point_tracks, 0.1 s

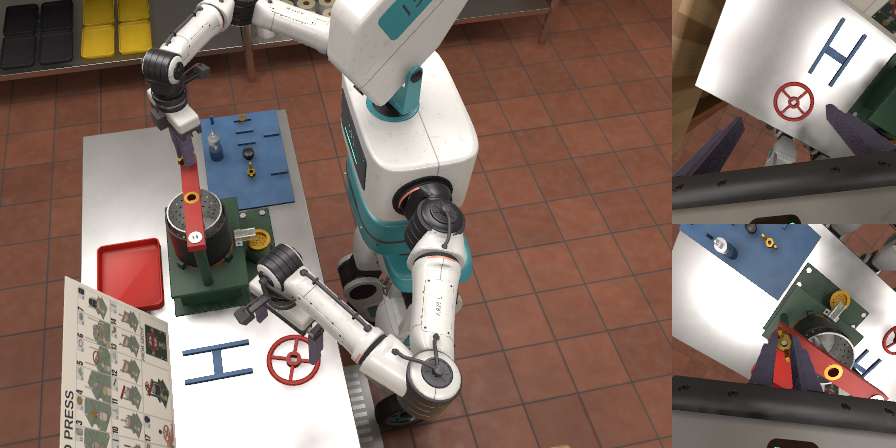R -331 -149 1486, -1 58 82, 62 64 -44, 20. L -94 219 1316, -1 57 82, -77 -53 36, 128. Base. Camera 1409, 1 -57 -82
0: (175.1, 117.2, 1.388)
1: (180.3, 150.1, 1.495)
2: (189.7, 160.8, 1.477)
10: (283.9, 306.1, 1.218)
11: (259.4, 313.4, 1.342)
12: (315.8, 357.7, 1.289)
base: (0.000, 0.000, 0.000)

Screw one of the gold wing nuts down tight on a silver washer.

0: (175.3, 117.6, 1.388)
1: (184.0, 150.2, 1.496)
2: (186.2, 161.4, 1.477)
10: (283.8, 306.2, 1.218)
11: (259.3, 313.3, 1.343)
12: (315.7, 357.7, 1.290)
